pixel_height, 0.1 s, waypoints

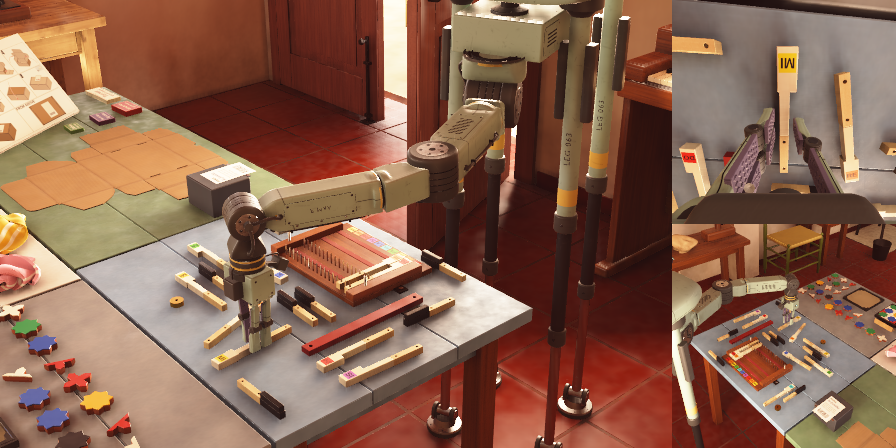R -183 969 1485, 0 100 0, -68 0 73, 24. Base. Camera 999, -1 45 89, 100 3 0

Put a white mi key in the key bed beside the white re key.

R253337026500501500500 B499500500
